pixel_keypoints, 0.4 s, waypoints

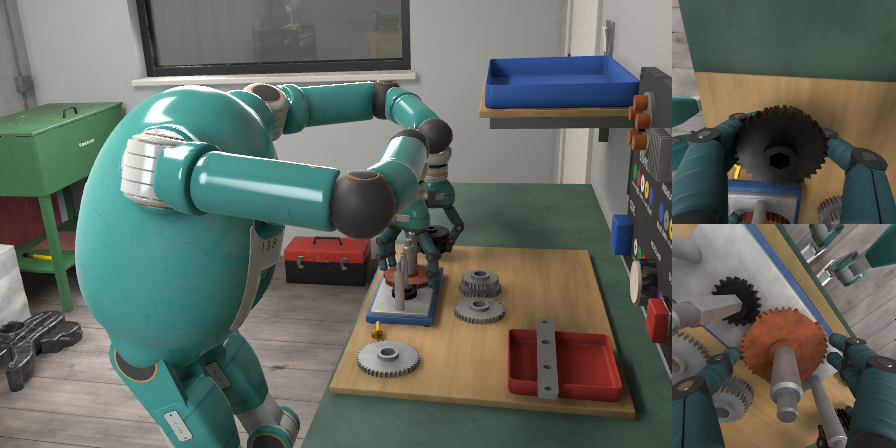R 137 87 1266, 5 93 36, -63 -25 73, 98, tips 0 -58 146, 12 57 147, -12 56 147. L 205 44 1433, 4 94 34, 97 5 -23, 44, tips 0 33 145, 12 -27 146, -12 -29 146. Base. Camera 573, -6 -94 -34

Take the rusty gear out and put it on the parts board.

R571482500593585502551558499t500502500i500498500m500499500 L595447500606528501583527498t500468488i500527491m500529490 B500500500
